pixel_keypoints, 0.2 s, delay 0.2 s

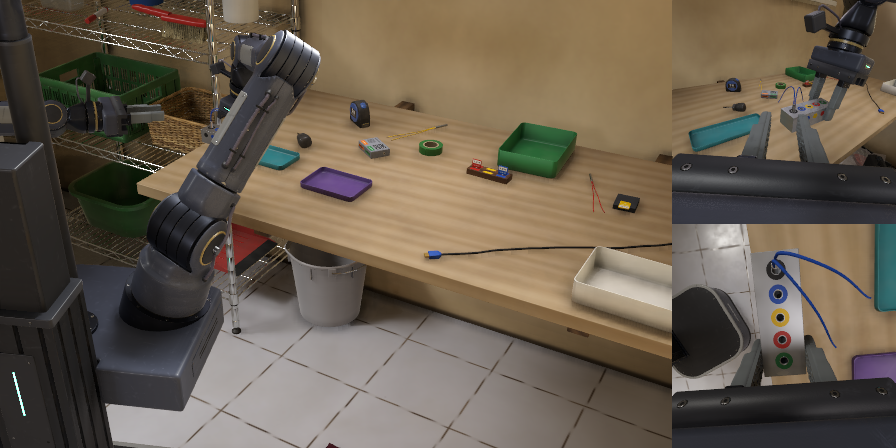R -220 -185 1851, -20 77 61, 55 -43 72, 40. L -397 -247 1836, 93 -11 36, 36 48 -80, 28. Base. Camera 1706, -1 -86 -50

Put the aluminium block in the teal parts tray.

R408306500398377508404373493 L266338501324339501320327501 B588543513
